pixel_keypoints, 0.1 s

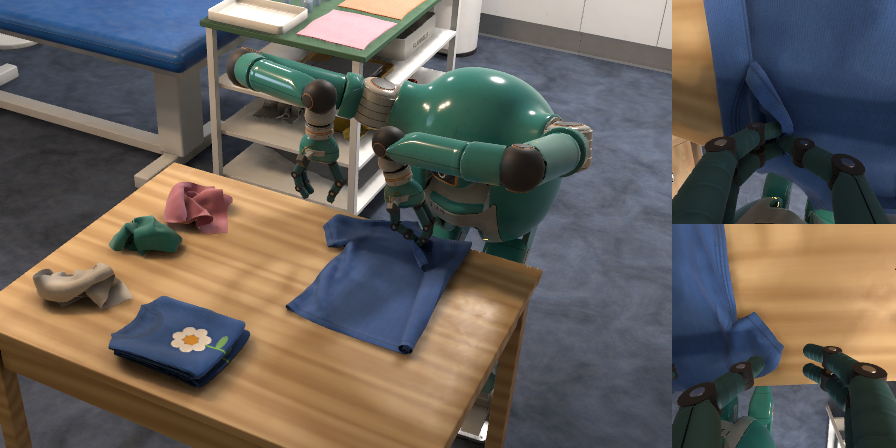R -38 -69 2094, -2 84 54, -89 -26 37, 40, tips 0 -29 146, 12 28 147, -12 27 147. L 178 34 2074, 28 87 40, -86 4 52, 0, tips 0 4 141, 12 -8 144, -12 -8 145. Base. Camera 1978, 2 -84 -55

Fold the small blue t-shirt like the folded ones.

R483381500495458499469446501t500500500i500500500m500500500 L561447503570519503579519503t500483489i500517492m500517491
